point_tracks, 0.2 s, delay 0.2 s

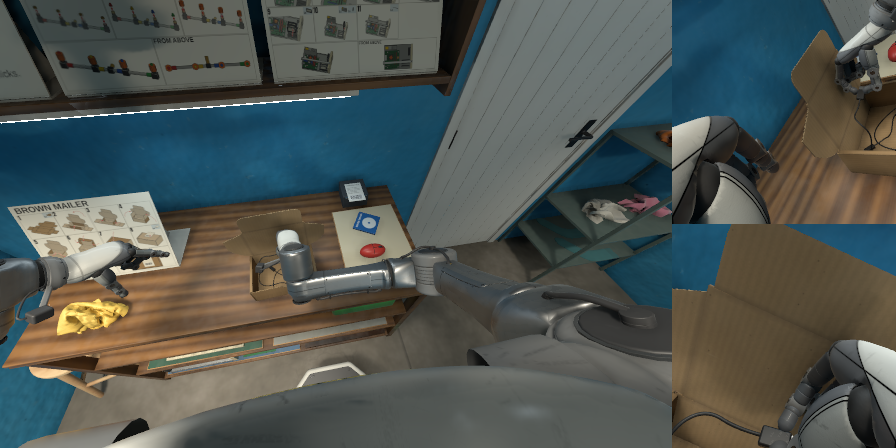R -184 97 764, -26 49 83, -17 -87 46, 3, tips 18 38 122, 19 64 124, 7 49 68, -11 46 61. L -486 126 571, 7 51 86, -50 76 -41, 73, tips 9 10 133, 16 -112 134, 6 -47 80, -11 -43 71. Base. Head -10 52. Camera 1622, 0 -61 -79
0: (283.4, 235.9, 0.664)
1: (281.4, 254.6, 0.759)
2: (281.0, 248.4, 0.770)
3: (0.018, 0.038, 0.122)
4: (0.019, 0.064, 0.124)
5: (0.007, 0.049, 0.068)
6: (-0.011, 0.046, 0.061)
10: (98.5, 253.9, 0.468)
11: (128.3, 288.4, 0.552)
12: (159.3, 257.2, 0.590)
13: (0.009, 0.010, 0.133)
14: (0.016, -0.112, 0.134)
15: (0.006, -0.047, 0.080)
16: (-0.011, -0.043, 0.071)
base: (0.000, 0.000, 0.000)
head: (-0.171, 0.909)

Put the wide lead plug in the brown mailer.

0: (288.1, 242.8, 0.691)
1: (286.0, 258.6, 0.789)
2: (286.2, 253.2, 0.799)
3: (0.020, 0.043, 0.120)
4: (0.020, 0.060, 0.122)
10: (98.5, 253.9, 0.468)
11: (128.3, 288.4, 0.552)
12: (159.3, 257.3, 0.590)
14: (0.016, -0.112, 0.135)
